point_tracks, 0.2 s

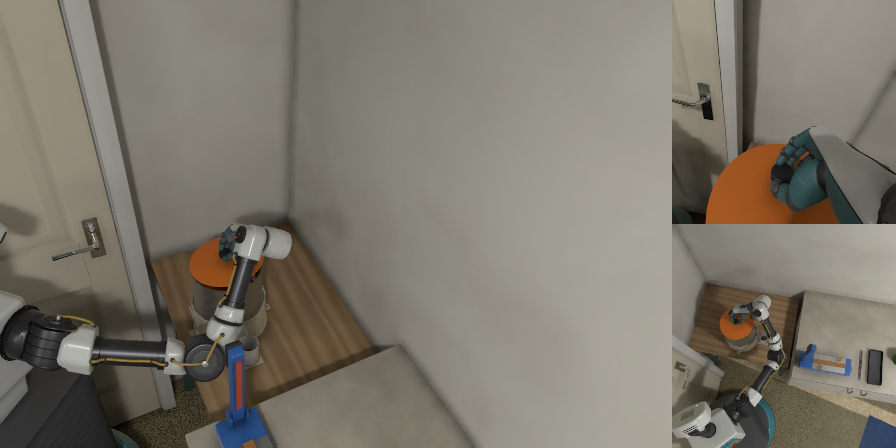R -305 78 1511, -58 59 56, -27 -79 55, 24, tips 15 28 124, 22 63 125, 3 69 127, -13 59 122, -28 61 110. Base. Camera 1390, 8 -74 -67
0: (245.4, 225.5, 1.443)
1: (225.6, 257.7, 1.499)
2: (223.0, 244.8, 1.523)
3: (0.015, 0.028, 0.124)
4: (0.022, 0.063, 0.125)
5: (0.003, 0.069, 0.127)
6: (-0.013, 0.059, 0.122)
7: (-0.028, 0.061, 0.110)
base: (0.000, 0.000, 0.000)

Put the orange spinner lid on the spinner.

0: (248.2, 228.7, 1.445)
1: (225.5, 256.6, 1.504)
2: (223.9, 247.8, 1.519)
3: (0.015, 0.052, 0.116)
4: (0.021, 0.053, 0.121)
5: (0.005, 0.053, 0.120)
